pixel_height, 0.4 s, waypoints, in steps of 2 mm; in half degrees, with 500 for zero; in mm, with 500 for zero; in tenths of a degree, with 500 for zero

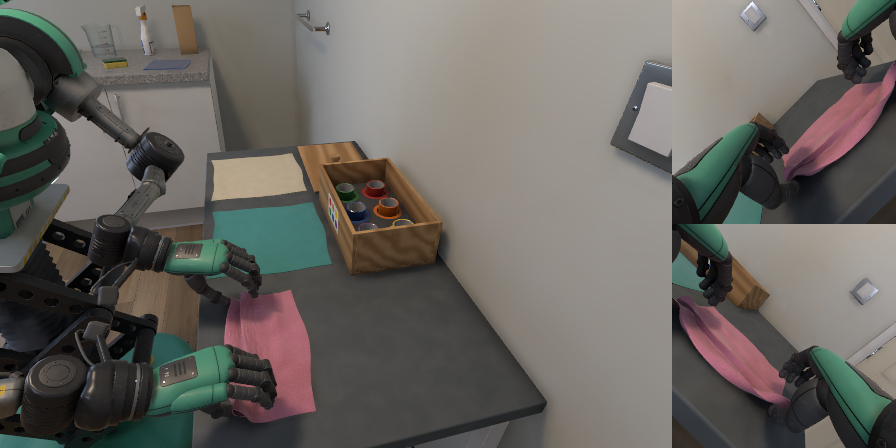R -116 498 308, 45 88 11, 79 -46 41, 42, tips 15 18 124, 21 75 125, 4 75 126, -13 75 122, -28 78 109. L -164 496 499, 46 88 12, -89 46 -2, 41, tips 15 -19 124, 21 -75 126, 4 -75 125, -13 -76 122, -28 -77 109. Base. Camera 1312, 1 56 83, 100 -2 0

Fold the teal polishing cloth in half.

R236392413500501502501t500500501i500500500m499499500r500500500l500499500 L231291414500499502501t500501501i500500500m500500500r500500500l500500500 B500500500
